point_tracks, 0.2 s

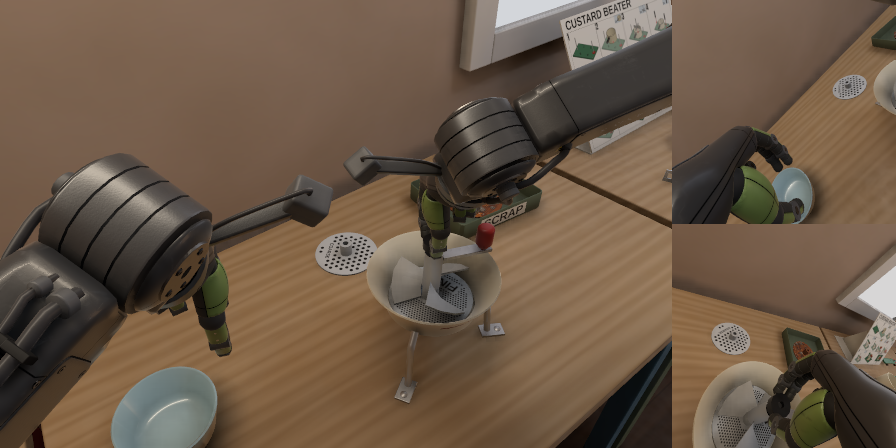R 124 20 588, 7 76 64, 5 -65 76, 20, tips 15 30 124, 24 64 125, 6 65 125, -10 40 59, -21 40 54. L -115 92 448, 8 77 63, 37 56 -74, 40, tips 15 -19 125, 24 -74 125, 6 -74 125, -10 -40 66, -21 -40 59. Base. Camera 590, -7 -78 -62
0: (441.8, 157.1, 0.511)
1: (435.9, 249.8, 0.573)
2: (432.3, 228.2, 0.603)
3: (0.015, 0.030, 0.124)
4: (0.024, 0.064, 0.125)
5: (0.006, 0.065, 0.125)
6: (-0.010, 0.040, 0.059)
7: (-0.021, 0.040, 0.054)
10: (178.2, 222.4, 0.372)
11: (220.7, 343.5, 0.425)
12: (209.6, 298.3, 0.470)
13: (0.015, -0.019, 0.125)
14: (0.024, -0.074, 0.125)
15: (0.006, -0.074, 0.125)
16: (-0.010, -0.040, 0.066)
17: (-0.021, -0.040, 0.059)
base: (0.000, 0.000, 0.000)

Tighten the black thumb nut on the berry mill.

0: (439.4, 157.1, 0.511)
1: (429.3, 244.9, 0.580)
2: (437.0, 232.4, 0.596)
3: (0.019, 0.056, 0.114)
4: (0.022, 0.051, 0.121)
5: (0.005, 0.051, 0.119)
6: (-0.010, 0.041, 0.057)
7: (-0.021, 0.041, 0.052)
10: (177.4, 222.4, 0.372)
11: (220.1, 343.5, 0.425)
12: (209.1, 298.4, 0.469)
13: (0.016, -0.019, 0.124)
17: (-0.021, -0.040, 0.060)
